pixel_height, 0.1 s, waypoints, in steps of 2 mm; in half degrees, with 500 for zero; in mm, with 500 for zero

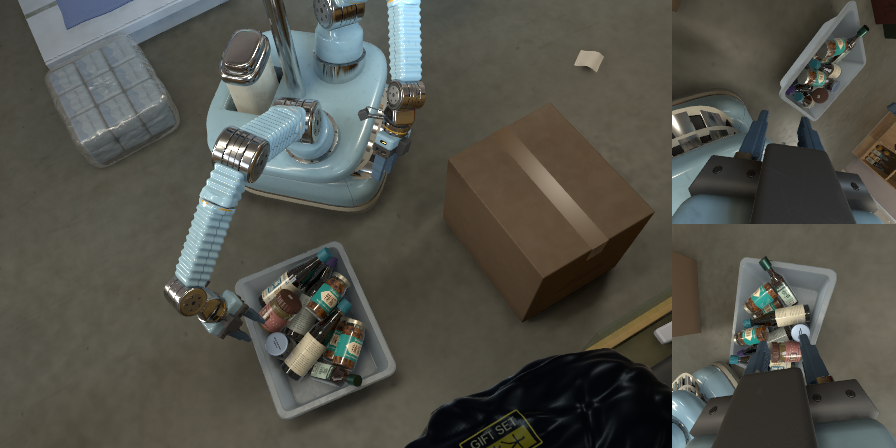R -358 1389 450, 43 90 -5, -66 28 -70, 44. L -35 1365 849, -31 87 -38, -51 -49 -71, 44. Camera 1738, -10 89 45, 99 11 0

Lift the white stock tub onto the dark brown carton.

R252342159501516487500 L370189170485511508500
